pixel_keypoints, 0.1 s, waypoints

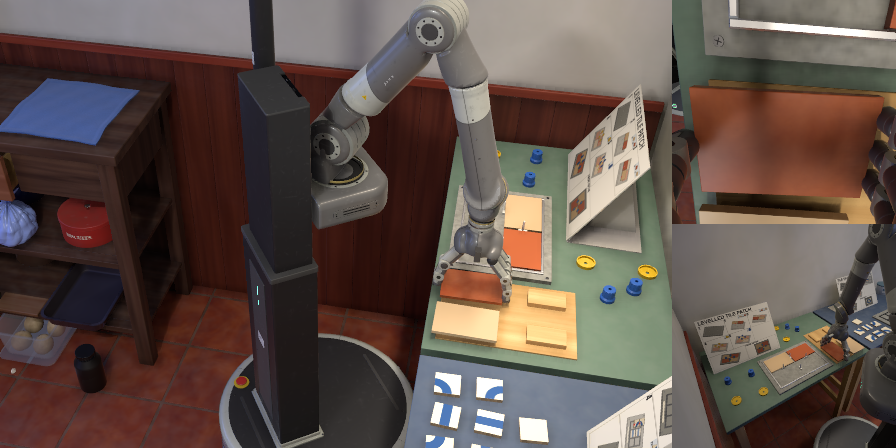R 331 141 1983, 0 78 63, 98 12 -14, 142, tips 0 -83 177, 30 82 179, 0 82 179, -30 82 179. Base. Camera 1390, 1 -78 -63

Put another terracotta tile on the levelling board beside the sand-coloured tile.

R641524496604575496666585497t500529504i500486503m500486503r500485503 B500500500
